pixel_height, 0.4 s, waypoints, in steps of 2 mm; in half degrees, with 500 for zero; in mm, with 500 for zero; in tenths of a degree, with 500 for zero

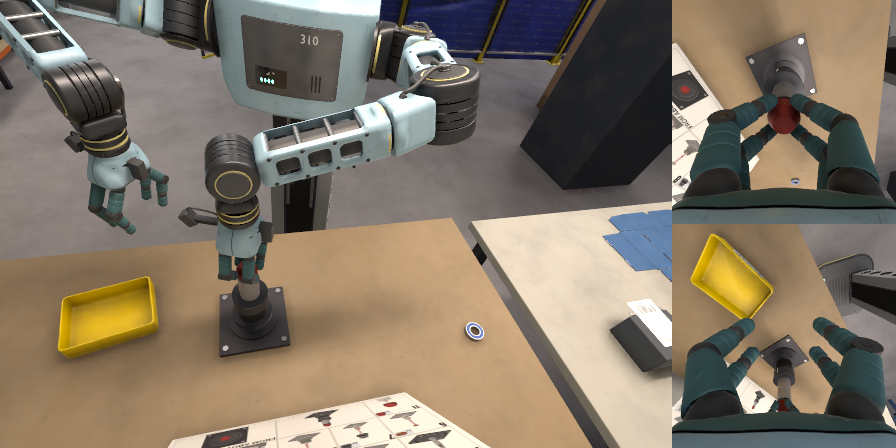R -305 462 431, 0 100 0, 38 0 92, 59, tips 19 -38 131, 19 38 131, -19 38 131, -19 -38 131. L -101 501 346, 0 100 0, 12 0 99, 12, tips 19 14 130, 19 -14 130, -19 -14 130, -19 14 130. Base. Camera 1544, 8 73 68, 99 -11 0

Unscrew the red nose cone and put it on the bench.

R137208541500500500501t500500500i500500500m500500500r500500500 L246267522500382501488t500492497i500516493m500514494r500485493 B500500500
